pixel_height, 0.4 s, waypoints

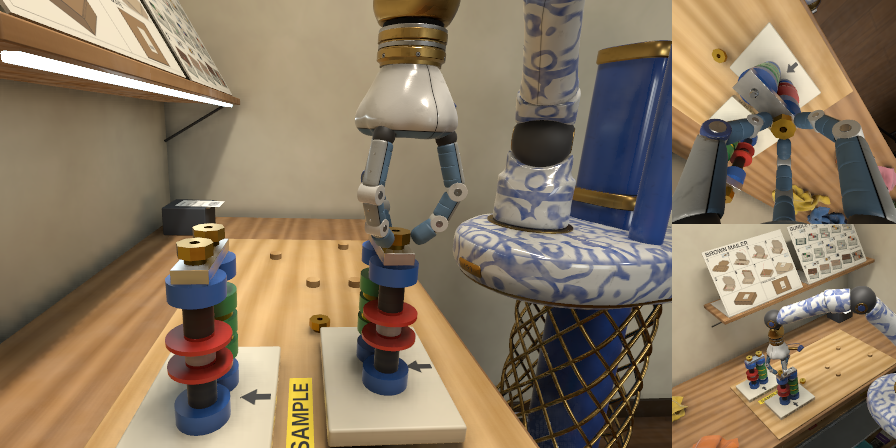R 63 98 375, -1 100 0, 41 1 -91, 29, tips 0 -24 145, 19 11 145, -19 11 145. Base. Camera 300, 1 25 97, 100 -4 0

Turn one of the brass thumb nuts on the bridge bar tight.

R395231199500500500479t500516494i481489490m520488489 B500500500
